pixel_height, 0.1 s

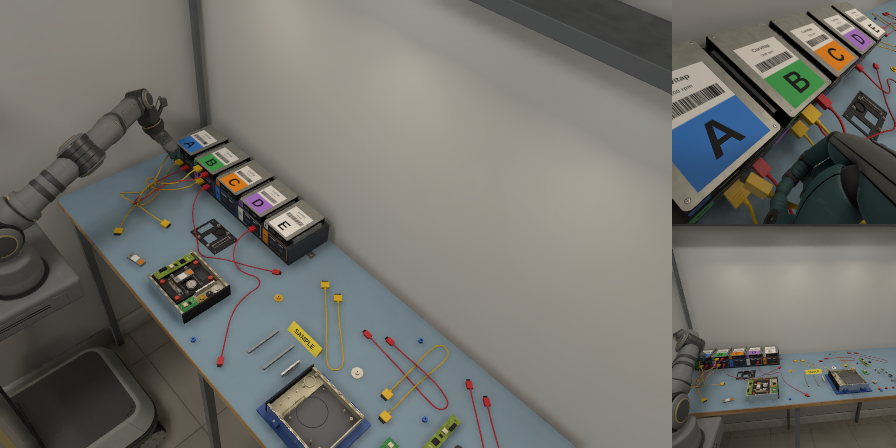R -418 1111 1340, -14 91 38, 75 35 -56, 0, tips 15 34 91, 16 44 92, 6 38 53. Base. Camera 1203, 7 72 70, 99 -10 0

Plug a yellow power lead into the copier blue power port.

R171153092496500492500t501510494i502492494m500500500 B500500500
